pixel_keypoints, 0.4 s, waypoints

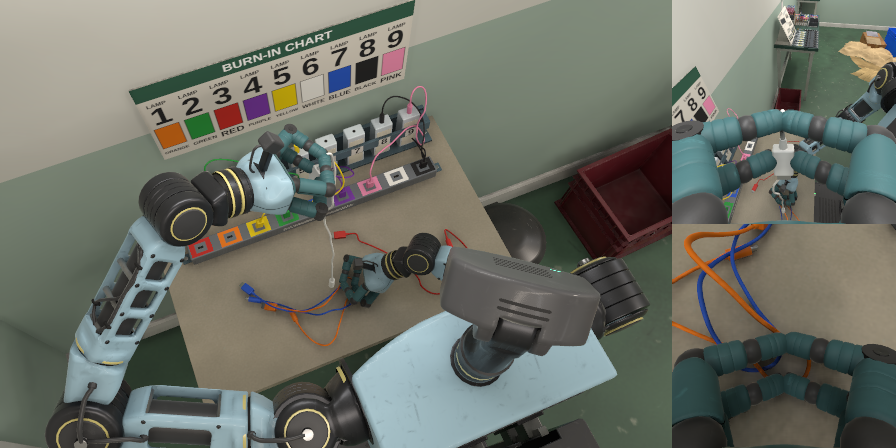R 19 141 1377, -71 36 60, -12 -91 41, 0, tips 19 -4 110, 19 7 111, -19 5 109, -19 -6 109. L -9 -82 820, 80 -29 53, 52 78 -35, 0, tips 19 4 108, 19 -7 108, -19 -13 108, -19 13 108. Base. Camera 2125, -1 -41 -91

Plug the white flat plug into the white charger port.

R547566503508598502507585502t500507494i500489491m500490493r500510494 L415441501t500486487i500520479m500521480r500480481 B500500500
